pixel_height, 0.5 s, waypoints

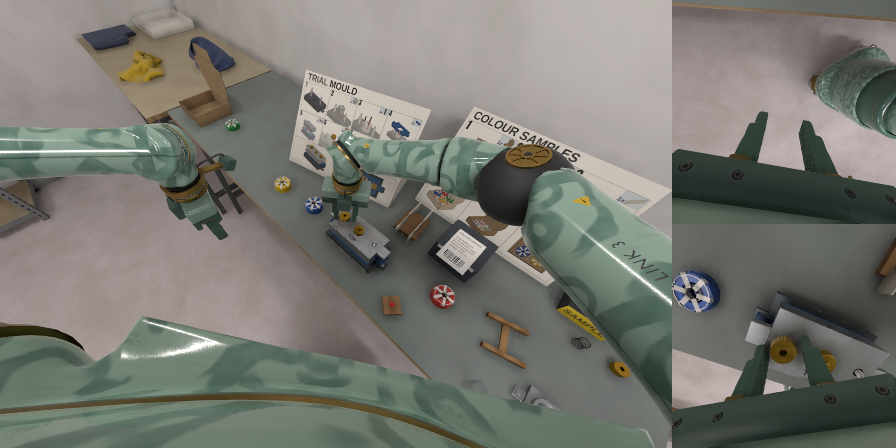R 25 520 378, 0 100 0, 98 0 -17, 38. L -267 442 291, 0 100 0, 56 0 -83, 39. Base. Camera 612, 0 83 56, 100 0 0

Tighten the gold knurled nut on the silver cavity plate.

R344215092500500500462 L217226170
